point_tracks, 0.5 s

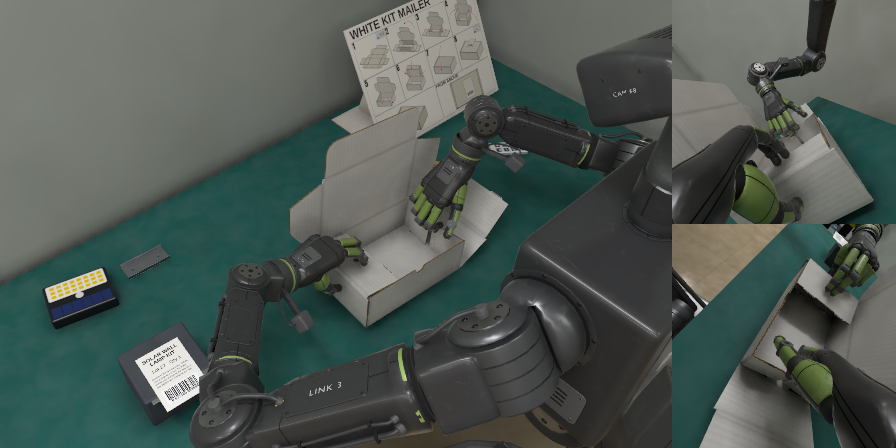R 229 -13 1300, 20 58 79, -81 55 -21, 0, tips 64 96 80, 23 80 105, 4 84 111, -13 78 106, -31 68 91. L 20 91 1174, 43 32 84, -62 78 2, 49, tips 15 -18 124, 23 -83 126, 6 -80 125, -10 -41 64, -21 -39 57. Base. Camera 989, 0 -70 -71
0: (446.2, 178.3, 1.205)
1: (453.7, 213.9, 1.302)
2: (446.0, 219.4, 1.298)
3: (0.064, 0.096, 0.080)
4: (0.023, 0.080, 0.105)
5: (0.004, 0.084, 0.111)
6: (-0.013, 0.078, 0.106)
7: (-0.031, 0.068, 0.091)
10: (315.9, 254.6, 1.072)
11: (334.1, 288.3, 1.174)
12: (358.0, 258.4, 1.173)
13: (0.015, -0.018, 0.124)
14: (0.023, -0.083, 0.126)
15: (0.006, -0.080, 0.125)
16: (-0.010, -0.041, 0.064)
17: (-0.021, -0.039, 0.057)
base: (0.000, 0.000, 0.000)

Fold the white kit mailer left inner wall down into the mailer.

0: (445.3, 181.5, 1.211)
1: (454.4, 216.2, 1.307)
2: (446.7, 221.9, 1.304)
4: (0.023, 0.082, 0.106)
5: (0.005, 0.085, 0.111)
6: (-0.015, 0.082, 0.109)
7: (-0.032, 0.068, 0.091)
10: (315.8, 253.9, 1.073)
11: (335.7, 285.6, 1.175)
12: (356.5, 259.7, 1.174)
13: (0.016, -0.022, 0.124)
14: (0.023, -0.078, 0.125)
15: (0.006, -0.075, 0.124)
16: (-0.010, -0.041, 0.060)
17: (-0.020, -0.040, 0.055)
